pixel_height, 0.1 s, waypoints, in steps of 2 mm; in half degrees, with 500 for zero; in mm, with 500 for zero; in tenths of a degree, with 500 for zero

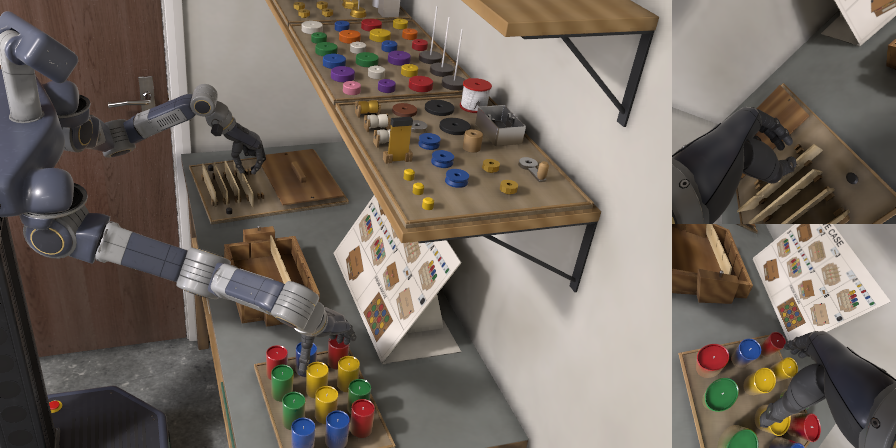R 24 1078 1130, 0 100 0, 55 0 84, 96, tips 15 -12 123, 21 106 124, 4 106 125, -13 107 122, -28 104 102. L -191 1087 1866, 0 100 0, -98 0 -17, 17, tips 15 -31 124, 23 -62 125, 6 -63 125, -10 -40 66, -22 -39 60. Base. Camera 2026, 3 56 83, 100 -5 0

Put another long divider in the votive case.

R319350474500501501500t500500500 L244164462500508503501t500500500i500500500m500501500r500500500l501500500 B500501500
